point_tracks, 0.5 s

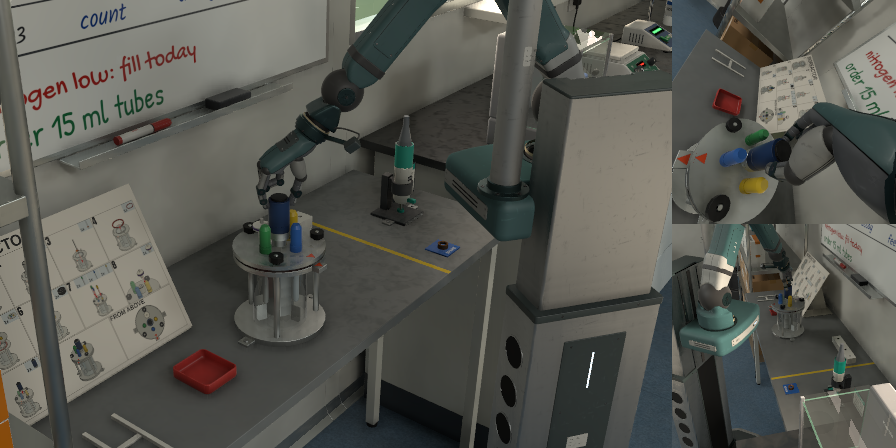R -106 -42 1622, -9 82 57, -93 14 -34, 20, tips 15 22 124, 14 69 125, 7 45 63. Base. Camera 956, 2 -89 -45
0: (280.8, 143.4, 1.554)
1: (287.8, 198.7, 1.629)
2: (267.0, 201.5, 1.615)
3: (0.015, 0.022, 0.124)
4: (0.014, 0.069, 0.125)
5: (0.007, 0.045, 0.063)
base: (0.000, 0.000, 0.000)

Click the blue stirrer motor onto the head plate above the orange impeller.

0: (281.2, 142.5, 1.553)
1: (291.2, 197.5, 1.630)
2: (264.3, 201.1, 1.612)
3: (0.015, 0.011, 0.124)
4: (0.014, 0.080, 0.125)
5: (0.007, 0.044, 0.066)
